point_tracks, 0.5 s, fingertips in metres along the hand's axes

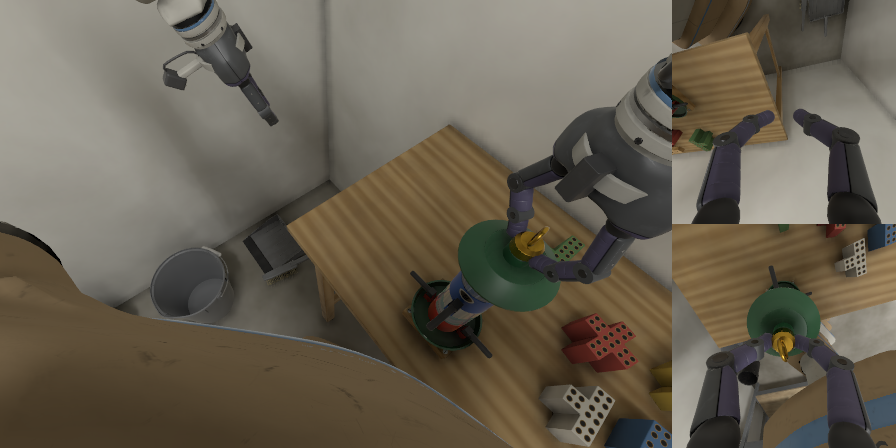R 192 20 311, 0 50 87, 31 82 -47, 19, tips 0 -19 145, 0 17 145. L -115 -190 523, 30 33 89, -45 -78 44, 21, tips 0 19 146, 0 -19 146. Base. Head 23 60. Camera 592, 0 -50 -87
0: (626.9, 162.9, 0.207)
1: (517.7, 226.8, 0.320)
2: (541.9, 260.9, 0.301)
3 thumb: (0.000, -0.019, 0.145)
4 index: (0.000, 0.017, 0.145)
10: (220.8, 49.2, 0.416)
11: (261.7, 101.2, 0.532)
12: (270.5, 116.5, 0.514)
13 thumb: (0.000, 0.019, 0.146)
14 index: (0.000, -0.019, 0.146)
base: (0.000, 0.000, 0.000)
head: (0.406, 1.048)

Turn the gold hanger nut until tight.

0: (627.0, 161.7, 0.206)
1: (536.0, 235.4, 0.314)
2: (522.5, 250.1, 0.306)
3 thumb: (0.000, 0.002, 0.135)
4 index: (0.000, -0.014, 0.129)
10: (220.7, 49.3, 0.416)
11: (261.6, 101.2, 0.532)
12: (270.4, 116.5, 0.514)
base: (0.000, 0.000, 0.001)
